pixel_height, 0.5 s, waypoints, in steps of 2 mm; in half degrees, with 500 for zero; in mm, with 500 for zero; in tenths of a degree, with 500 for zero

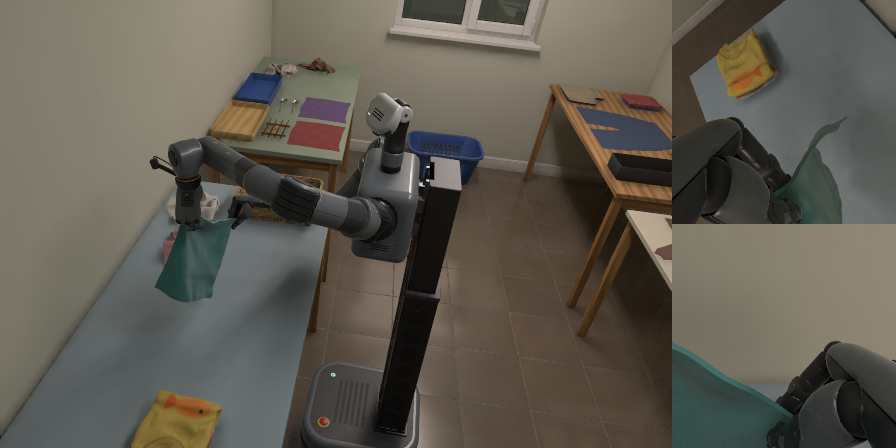R -245 1030 1444, -45 84 -29, -78 -22 58, 0, tips 16 38 124, 24 51 125, 6 51 126, -13 48 121. L -330 900 1260, 4 83 56, -5 -56 83, 0, tips 17 -39 124, 24 -51 125, 6 -49 125, -13 -48 121. Base. Camera 2098, 5 57 82, 100 -9 0

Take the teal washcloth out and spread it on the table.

R230220541520480479500t505533484i499482492m500487493r500500500 L194243577501510502500t504469486i498520491m500509495r500499500 B500500500
